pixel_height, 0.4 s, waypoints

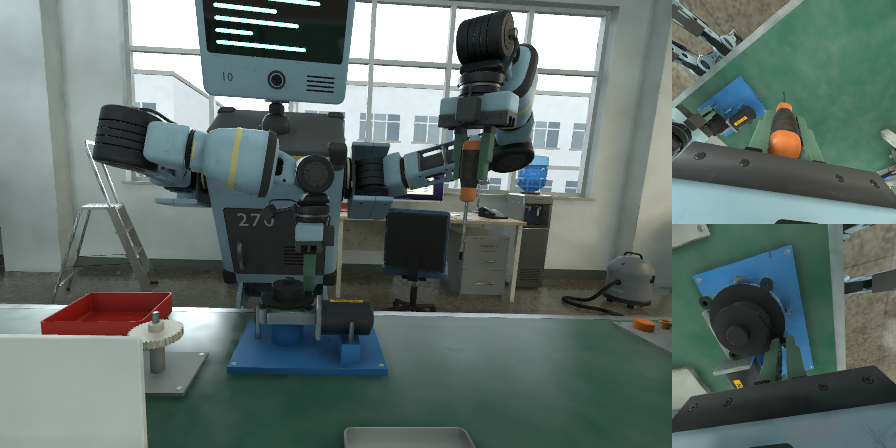R -44 212 630, 0 100 -1, -2 1 100, 8. L 226 -10 577, -1 100 1, 72 1 -69, 29. Base. Camera 318, 1 15 99, 100 -4 0

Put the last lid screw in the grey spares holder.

R308280111500500500492 L469171329500500500471 B500500500
